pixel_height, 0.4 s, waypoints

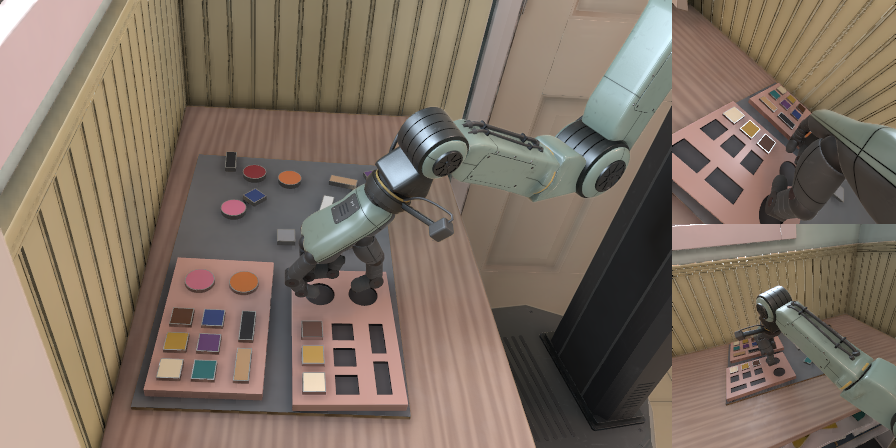R 58 645 594, 8 100 1, -98 8 -17, 26, tips 23 26 129, 22 90 133, 8 53 89, -13 48 80. Camera 706, 6 65 75, 100 -9 0

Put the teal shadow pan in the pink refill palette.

R345231037497446509498t500500500i500496498m500500500r500500500
